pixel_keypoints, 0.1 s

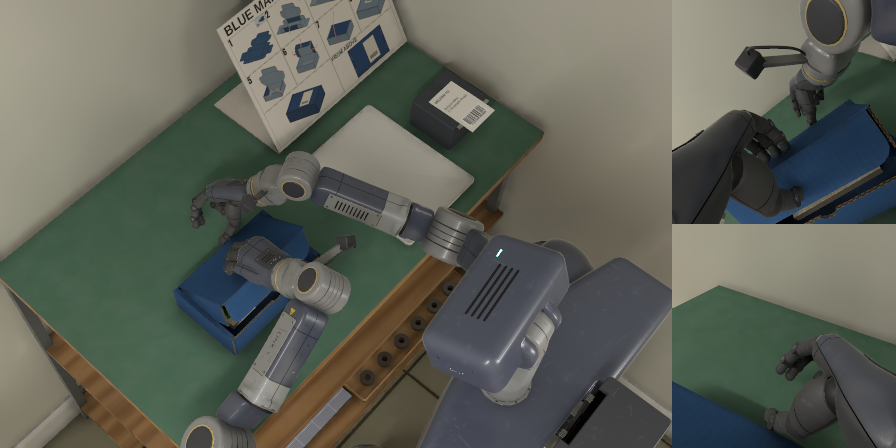R -238 10 1798, -36 74 57, -80 -56 23, 42, tips 15 19 124, 24 75 125, 7 75 125, -10 40 66, -21 39 60. L -138 81 1669, -22 34 91, 71 70 -9, 44, tips 14 -16 125, 21 -75 125, 4 -75 125, -12 -76 122, -27 -78 109. Base. Camera 1604, 2 -52 -85

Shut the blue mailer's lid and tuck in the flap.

R394435500t500499499i500501500m500499500r500500500l500500500 L441555510434593512412557507t502498500m500500499r500500500 B500500500
